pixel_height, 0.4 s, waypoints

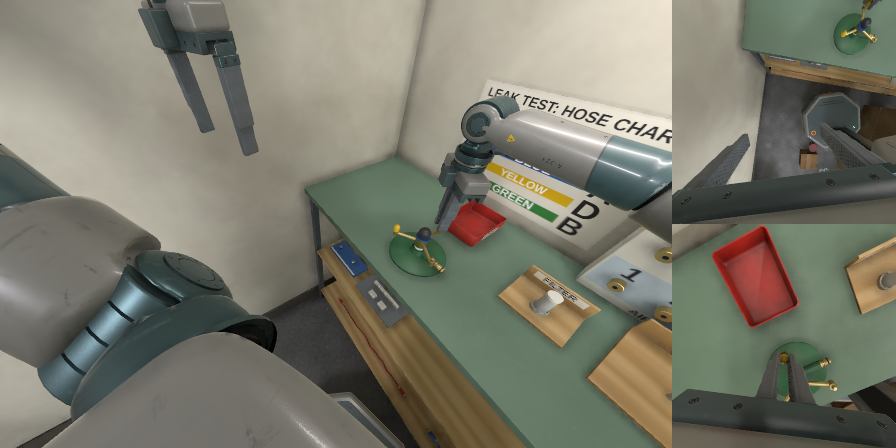R 276 409 417, 0 100 0, -3 0 -100, 14. L -191 163 385, 0 100 0, 77 0 -64, 128. Base. Camera 489, 0 70 71, 100 0 0

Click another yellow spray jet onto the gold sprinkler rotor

R439225070500500500486 L225134327500500500500 B500500500
